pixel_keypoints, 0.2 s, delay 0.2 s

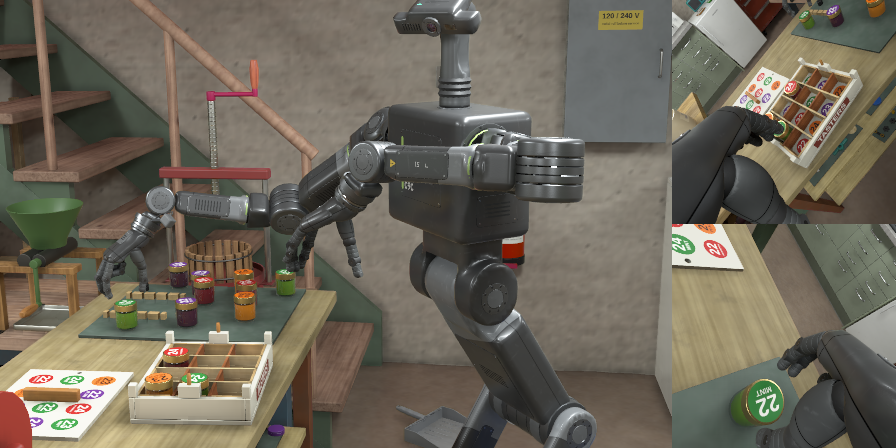R -490 152 2156, 2 97 23, -87 13 -48, 64, tips 15 7 125, 23 86 126, 7 86 126, -10 40 66, -22 39 60. L -14 75 1625, 2 97 23, 87 10 -48, 96, tips 15 12 123, 21 -106 124, 4 -106 125, -13 -107 122, -28 -104 102. Base. Camera 740, -2 -97 -23

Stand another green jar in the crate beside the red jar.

R287536503306606502274614503t500501500i500500500m500500500r500500500l500500500 L490463500
